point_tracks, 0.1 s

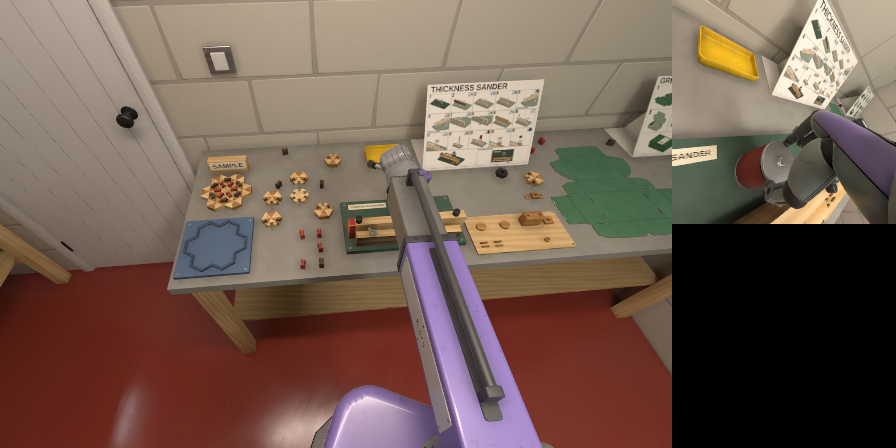R 231 -93 974, 11 68 72, 64 -60 47, 29, tips 16 12 122, 15 80 123, 7 33 70, -8 28 64, -17 31 57. Base. Camera 828, 0 -60 -80
0: (411.4, 162.0, 0.887)
1: (404.5, 197.8, 0.963)
2: (412.7, 189.2, 0.986)
3: (0.016, 0.012, 0.122)
4: (0.015, 0.080, 0.123)
5: (0.007, 0.033, 0.070)
6: (-0.008, 0.028, 0.064)
7: (-0.017, 0.031, 0.057)
base: (0.000, 0.000, 0.000)

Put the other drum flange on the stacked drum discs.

0: (411.4, 162.3, 0.888)
1: (404.4, 198.2, 0.963)
2: (412.9, 189.3, 0.987)
3: (0.015, 0.011, 0.122)
4: (0.016, 0.081, 0.123)
5: (0.007, 0.033, 0.069)
7: (-0.016, 0.031, 0.058)
